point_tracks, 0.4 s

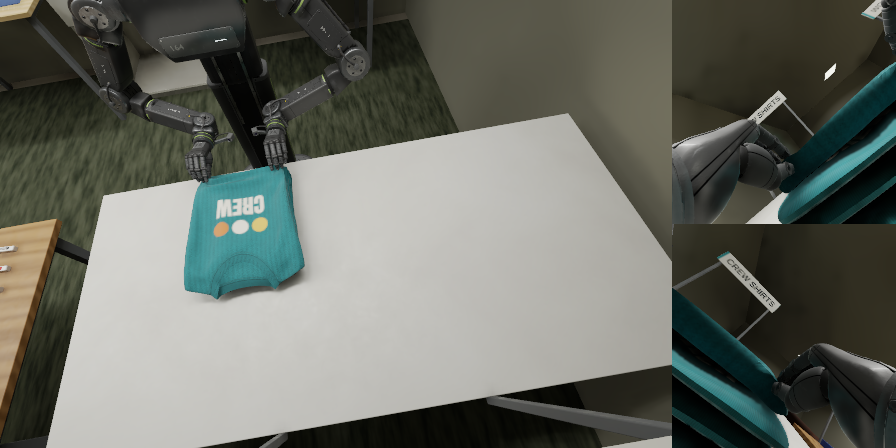R -393 -138 925, 13 99 10, -1 10 -99, 0, tips 19 41 101, 17 53 107, 5 47 106, -11 40 102, -23 42 92. L -187 -174 924, 13 99 10, 2 -10 99, 0, tips 13 -39 102, 18 -51 107, 1 -50 107, -11 -42 102, -23 -42 92. Base. Camera 815, -8 -44 -89
0: (198.7, 137.3, 0.913)
1: (207.1, 177.5, 0.935)
2: (204.2, 177.2, 0.915)
3: (0.019, 0.041, 0.101)
4: (0.017, 0.053, 0.107)
5: (0.005, 0.047, 0.106)
6: (-0.011, 0.040, 0.102)
7: (-0.023, 0.042, 0.092)
10: (267.0, 125.2, 0.912)
11: (273.9, 165.7, 0.934)
12: (272.5, 165.2, 0.914)
13: (0.013, -0.039, 0.102)
14: (0.018, -0.051, 0.107)
15: (0.001, -0.050, 0.107)
16: (-0.011, -0.042, 0.102)
17: (-0.023, -0.042, 0.092)
base: (0.000, 0.000, 0.000)

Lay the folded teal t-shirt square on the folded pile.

0: (201.1, 135.7, 0.928)
1: (208.7, 175.5, 0.948)
2: (205.9, 175.0, 0.929)
3: (0.018, 0.069, 0.081)
4: (0.016, 0.023, 0.093)
5: (0.004, 0.035, 0.099)
6: (-0.011, 0.041, 0.102)
10: (268.0, 124.2, 0.926)
11: (274.5, 164.2, 0.948)
12: (273.1, 163.6, 0.928)
13: (0.018, -0.070, 0.081)
14: (0.016, -0.024, 0.093)
15: (0.004, -0.035, 0.099)
16: (-0.011, -0.040, 0.102)
